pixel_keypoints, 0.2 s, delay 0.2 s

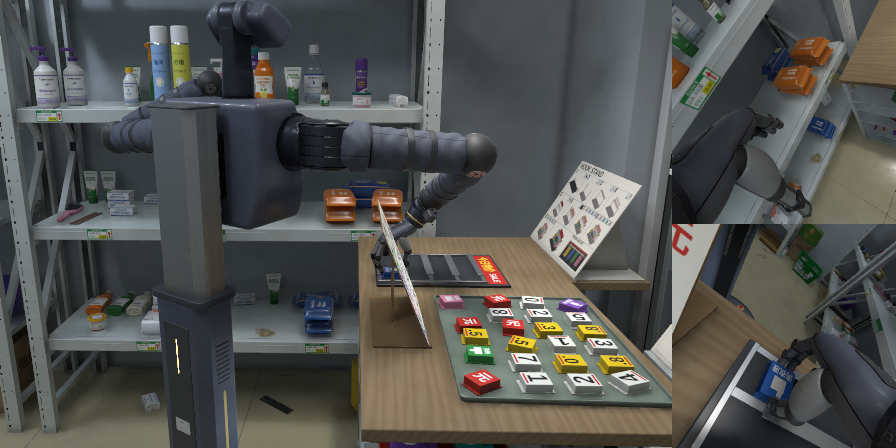R 155 121 1633, 0 97 26, -100 0 3, 42, tips 15 19 124, 23 76 125, 6 76 125, -10 43 56, -22 42 51. L -287 -234 1819, 0 97 26, -58 21 -79, 96, tips 15 12 123, 21 -106 124, 4 -106 125, -12 -107 122, -28 -104 102. Base. Camera 571, 0 -97 -26

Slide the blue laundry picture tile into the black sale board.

R555495524562557524546557524t502529492i499484497m500485496r500500500l501499501 L404326501392388500419382500 B500500500
